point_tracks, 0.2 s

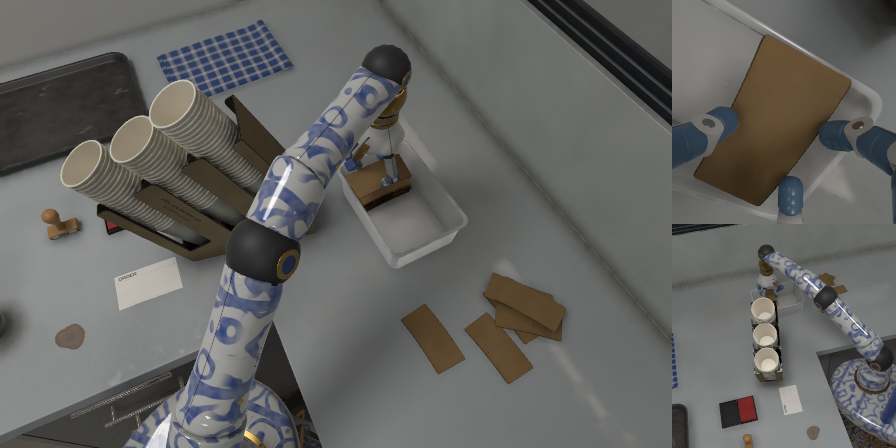R 77 -114 890, 1 46 89, -45 -79 41, 55, tips 0 -42 147, 25 20 145, -25 20 145. Base. Camera 831, -3 -52 -86
0: (378.4, 126.8, 0.783)
1: (383.0, 179.8, 0.875)
2: (364.8, 152.1, 0.905)
3: (0.000, -0.042, 0.147)
4: (0.025, 0.020, 0.145)
5: (-0.025, 0.020, 0.145)
base: (0.000, 0.000, 0.000)

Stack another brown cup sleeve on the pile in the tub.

0: (385.3, 127.8, 0.798)
1: (384.9, 174.6, 0.897)
2: (370.7, 151.9, 0.918)
3: (0.000, -0.028, 0.144)
4: (0.020, 0.012, 0.143)
5: (-0.021, 0.012, 0.143)
